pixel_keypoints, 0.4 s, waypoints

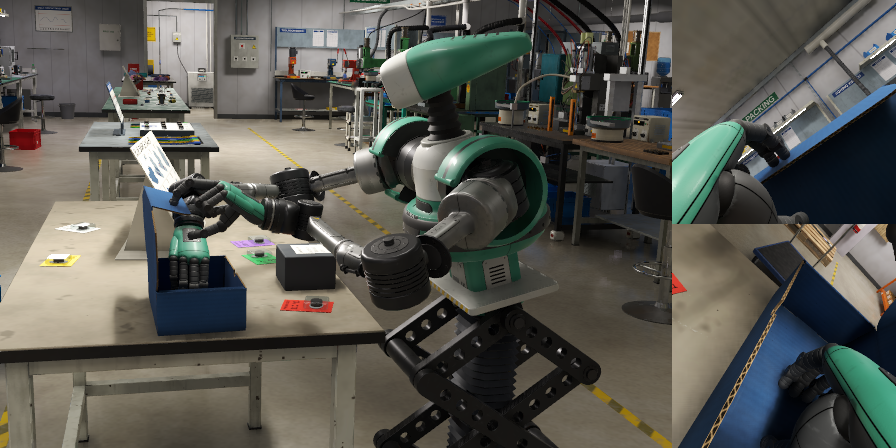R -274 142 1621, -7 98 19, 24 20 -95, 49, tips 15 17 124, 20 81 125, 4 80 125, -13 81 121, -28 83 109. L -270 -9 1489, -87 47 -15, 41 86 31, 55, tips 15 -15 124, 23 -85 123, 7 -86 123, -10 -41 63, -22 -39 57. Base. Camera 494, 3 -98 -20

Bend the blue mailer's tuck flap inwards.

R362533503359611506361629503t500498501i500499500m500500500r500500500l500500500 L401464500352535499333486501t500499500i497502501m496508500r500500503l501500502
